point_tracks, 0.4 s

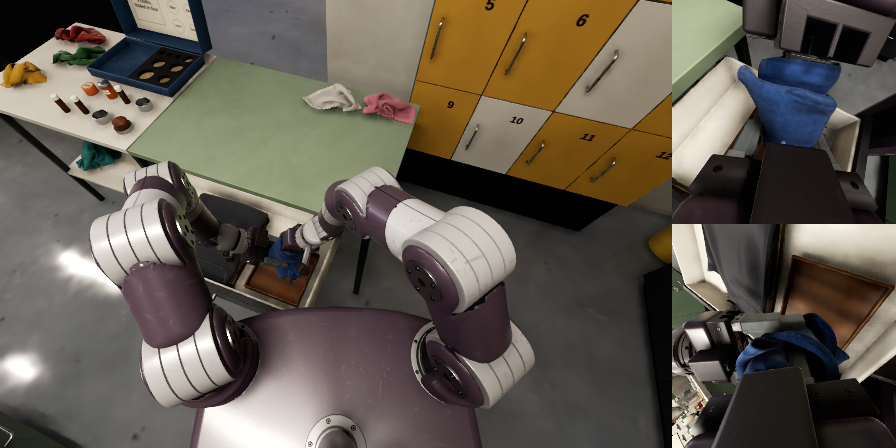R -156 84 876, -61 37 70, 79 21 58, 16. L -152 92 894, 79 32 53, -3 88 -48, 54. Base. Head 0 60. Camera 970, 0 -50 -87
0: (303.8, 238.2, 0.792)
1: (276.0, 251.0, 0.866)
2: (286.9, 252.8, 0.886)
10: (245.8, 242.7, 0.830)
11: (282.5, 265.8, 0.876)
12: (285.3, 242.7, 0.911)
base: (0.000, 0.000, 0.000)
head: (-0.002, 1.048)

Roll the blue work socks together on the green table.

0: (304.6, 238.1, 0.792)
1: (274.2, 250.5, 0.860)
2: (289.4, 253.1, 0.890)
